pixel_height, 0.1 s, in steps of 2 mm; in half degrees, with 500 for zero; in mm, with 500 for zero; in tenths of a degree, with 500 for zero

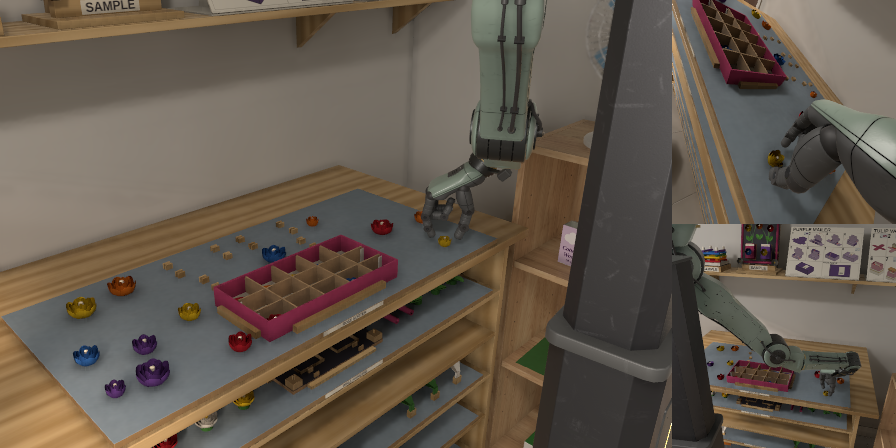R 247 609 1314, 0 100 0, -98 0 19, 24, tips 19 26 149, 20 86 150, 7 52 90, -13 48 79. Base. Camera 1506, 0 41 91, 100 0 0

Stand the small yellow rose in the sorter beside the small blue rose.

R444235442500500500501t500500500i500500500m500500500r500500500 B500500500
